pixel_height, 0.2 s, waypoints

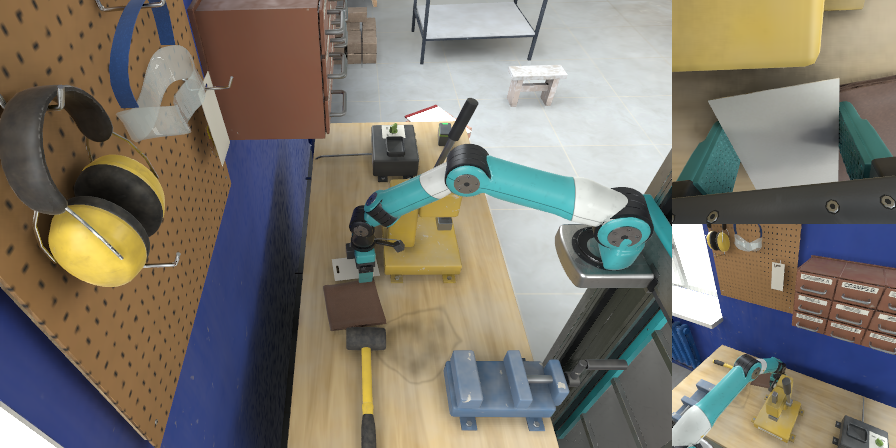R 41 1068 847, 0 100 0, 12 0 -99, 80. Camera 1090, -3 72 69, 100 4 0

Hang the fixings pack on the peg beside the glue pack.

R362264030500500500497
